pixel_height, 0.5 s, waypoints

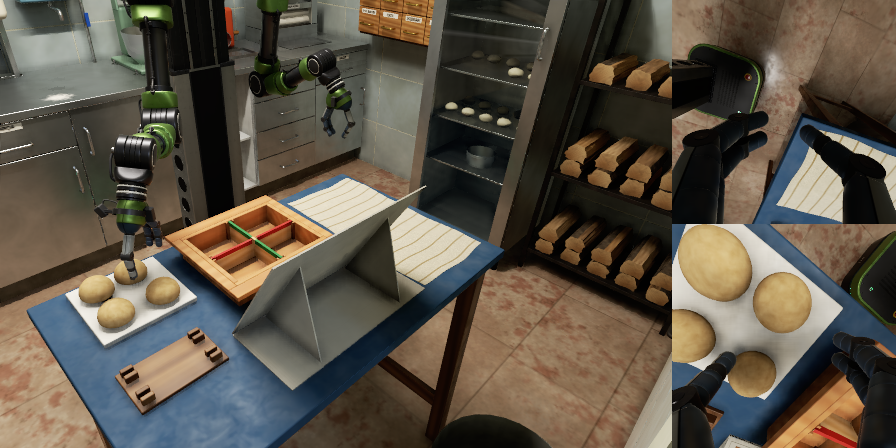R -417 650 851, 0 100 3, 7 -3 100, 99, tips 0 -59 146, 12 57 147, -12 57 147. L 26 602 1516, 0 100 0, 87 0 -50, 32, tips 0 25 146, 12 -24 146, -12 -24 146. Base. Camera 731, 2 54 84, 100 -3 0

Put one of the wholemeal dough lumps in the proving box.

R157269086500500500501t500499500i500501500m500501500 L337132129500500500499t500500500i500500501m500500501 B500500500
